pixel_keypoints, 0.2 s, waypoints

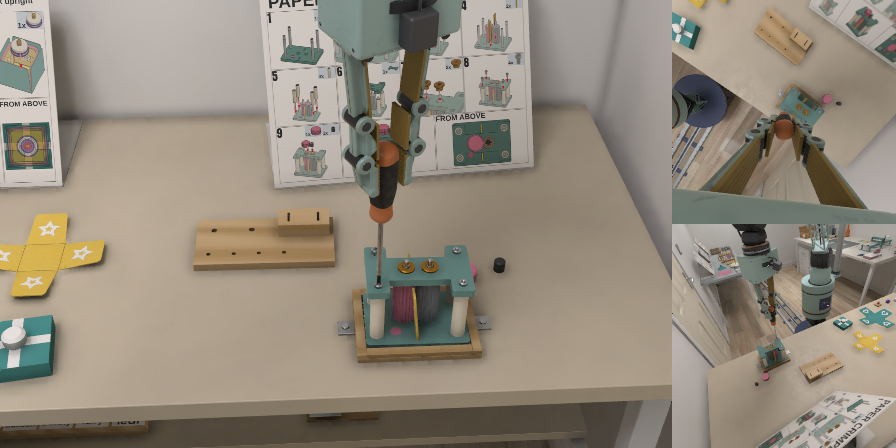R 52 -63 998, 1 77 63, 86 -32 39, 29. Base. Camera 869, 0 -77 -63

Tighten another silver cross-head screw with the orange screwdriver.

R552271503536426501559404505 B500500500
